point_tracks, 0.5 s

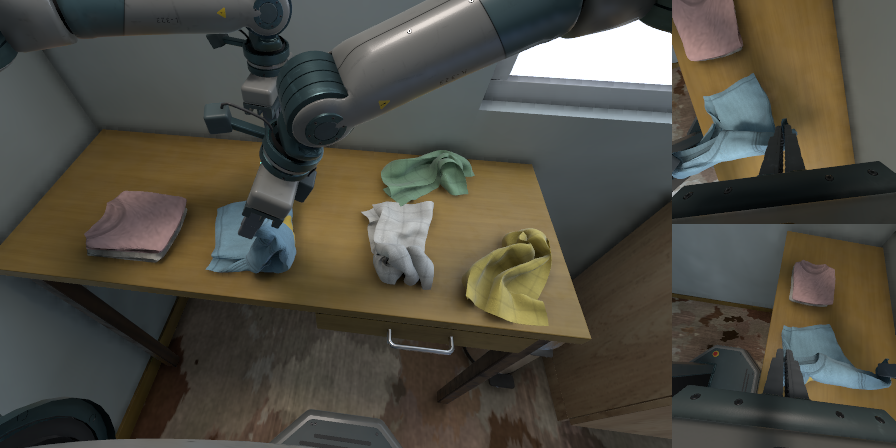R -137 5 517, -46 49 74, 12 -79 60, 4. L -118 -150 655, -6 60 80, 19 -78 60, 4. Base. Head 7 53. Camera 1414, 0 -60 -80
0: (271.9, 181.8, 0.428)
1: (245.6, 232.4, 0.510)
2: (249.8, 220.3, 0.524)
10: (270.2, 92.9, 0.559)
11: (277.8, 144.2, 0.662)
12: (274.2, 152.0, 0.648)
base: (0.000, 0.000, 0.000)
head: (0.122, 0.920)

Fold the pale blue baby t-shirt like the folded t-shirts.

0: (295.8, 180.4, 0.420)
1: (265.3, 232.7, 0.501)
2: (269.2, 219.7, 0.516)
10: (288.6, 91.5, 0.552)
11: (291.6, 142.9, 0.656)
12: (289.0, 151.3, 0.640)
head: (0.120, 0.919)
